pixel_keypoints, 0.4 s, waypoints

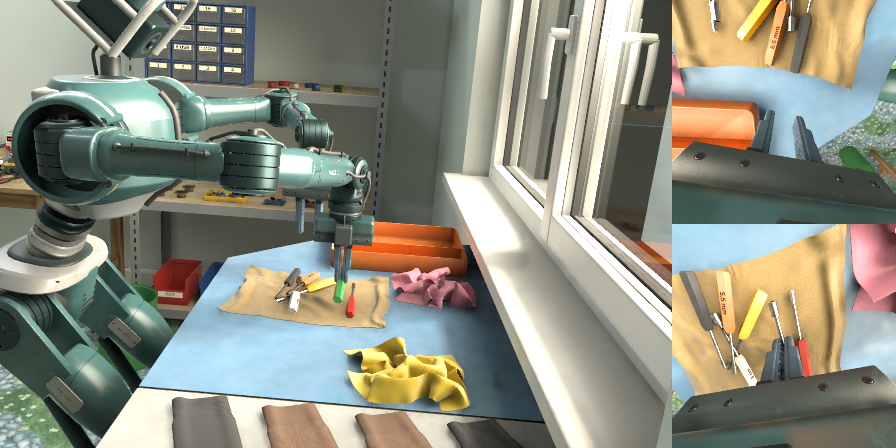R 11 101 1287, -6 96 29, 100 8 -5, 4. L -60 10 1442, -5 96 27, -97 -11 22, 27. Base. Camera 1242, 6 -96 -28

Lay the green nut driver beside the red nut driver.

R508493503499580502508580503 L474426500 B501500500
